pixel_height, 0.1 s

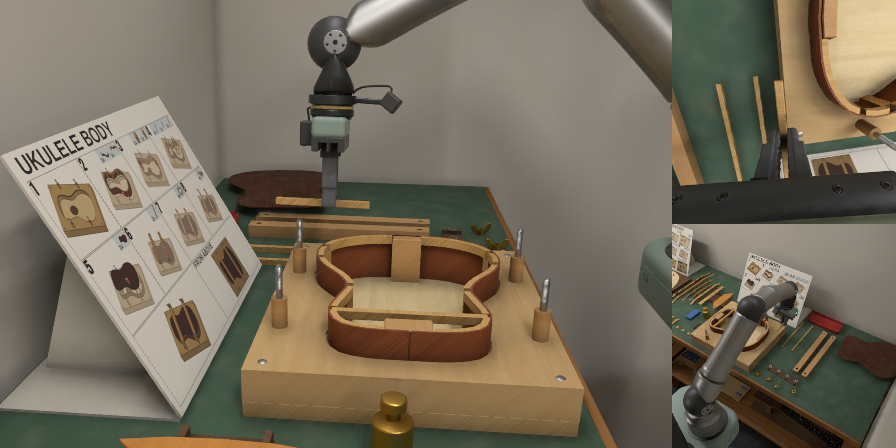R -6 276 984, -2 99 -12, -8 -12 -99, 7. Base. Camera 398, 0 31 95, 100 -1 0

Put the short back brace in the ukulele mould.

R346197139494500500493
